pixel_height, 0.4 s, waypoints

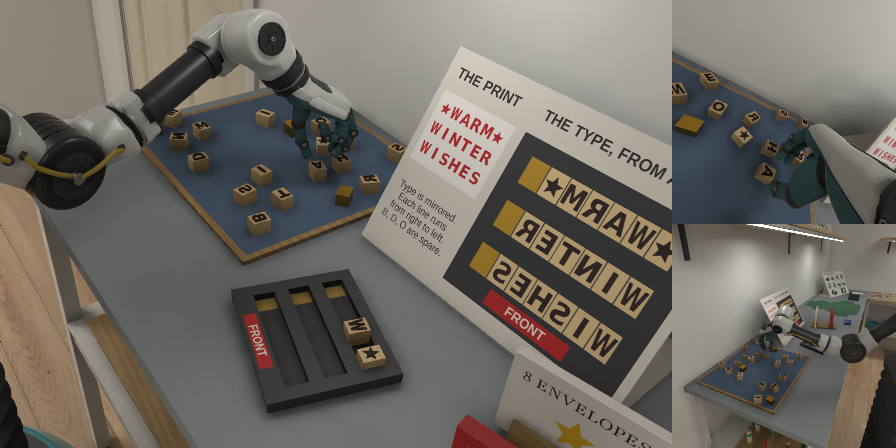R 9 569 948, 0 100 0, 95 0 32, 29, tips 15 25 125, 23 69 126, 6 69 125, -10 40 66, -22 39 60. Base. Camera 635, 4 60 80, 100 -6 0

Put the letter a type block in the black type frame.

R317162036500499500499t500500500i500500500m500501500r500500499l500500500 B500500500
